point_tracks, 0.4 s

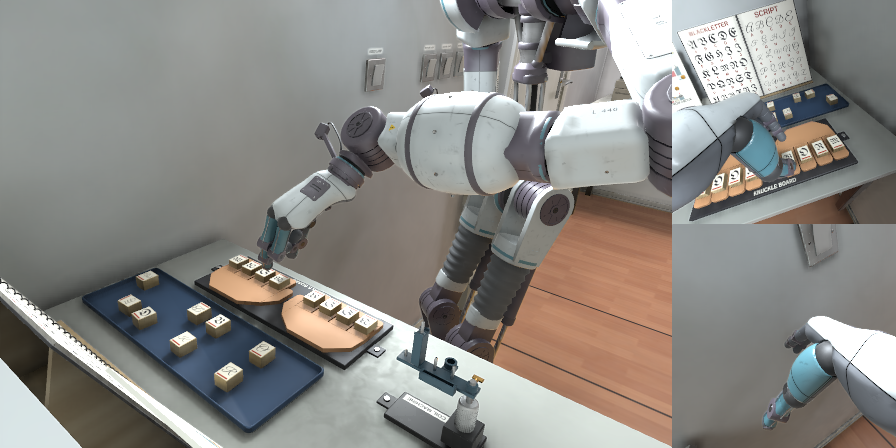R 62 -175 1199, -83 56 7, -20 -41 89, 119, tips 21 -14 152, 30 130 154, 6 130 155. L -95 54 842, -32 78 53, 60 -27 75, 22, tips 22 -29 153, 22 -87 155, 8 -55 92. Base. Camera 474, 4 -91 -41
0: (400.9, 124.3, 1.190)
1: (367.6, 160.5, 1.137)
2: (353.7, 144.7, 1.261)
3: (0.021, -0.014, 0.152)
4: (0.030, 0.130, 0.154)
5: (0.006, 0.130, 0.155)
10: (299.5, 197.7, 0.778)
11: (288.3, 250.1, 0.858)
12: (271.7, 257.8, 0.826)
13: (0.022, -0.029, 0.153)
14: (0.022, -0.087, 0.155)
15: (0.008, -0.055, 0.092)
base: (0.000, 0.000, 0.000)

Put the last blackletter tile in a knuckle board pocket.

0: (401.0, 124.4, 1.190)
1: (367.7, 160.5, 1.137)
2: (353.8, 144.8, 1.261)
10: (328.8, 166.9, 0.755)
11: (314.5, 223.8, 0.835)
12: (298.5, 230.6, 0.803)
13: (0.021, -0.028, 0.153)
